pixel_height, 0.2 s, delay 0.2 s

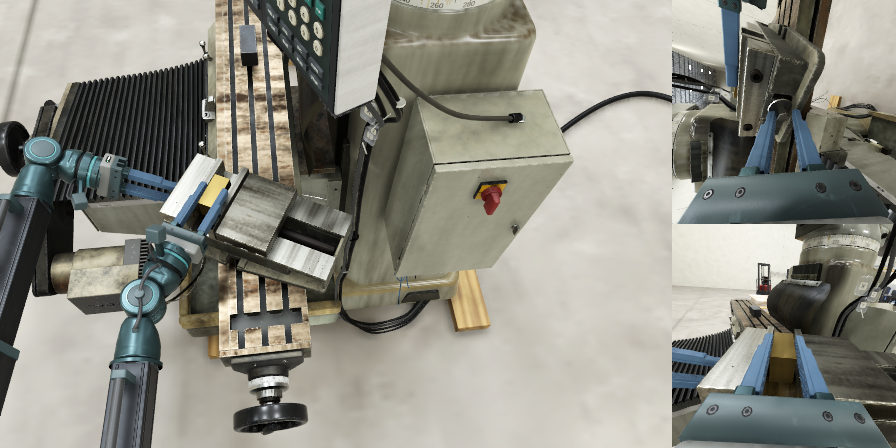R -193 795 511, 34 4 94, 94 0 -34, 32. L -289 866 552, 94 34 -7, -34 90 -28, 23. Camera 898, 4 87 49, 100 -5 0

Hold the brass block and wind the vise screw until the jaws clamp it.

R211191104500500500468 L170192031440479505500
